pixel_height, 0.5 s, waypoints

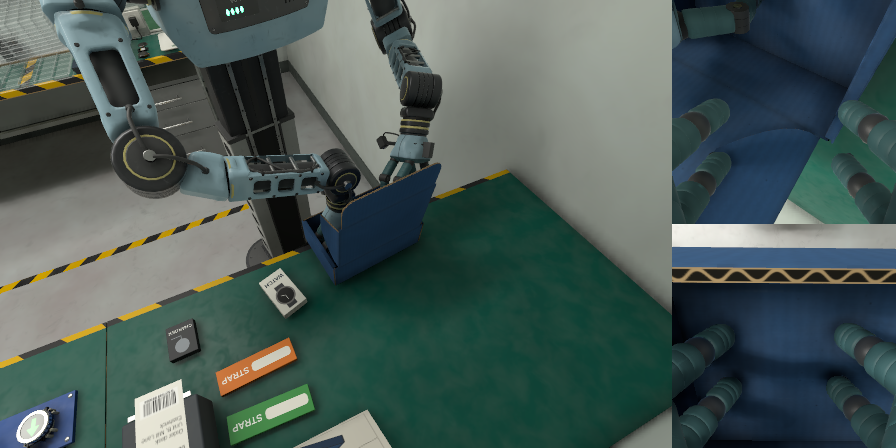R -11 641 439, 2 100 -3, 86 0 50, 56, tips 19 -36 131, 19 37 131, -19 35 131, -19 -35 131. L 124 531 474, -13 79 -59, 71 49 51, 61, tips 19 39 131, 19 -39 131, -19 -42 132, -19 39 131. Base. Camera 659, -4 79 61, 100 5 0

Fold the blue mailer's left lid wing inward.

R343243006499501498485t500507500i500495501m500501500r500500499 L408207127499495499500t500500500i500500500m500498500r500500500 B500500500
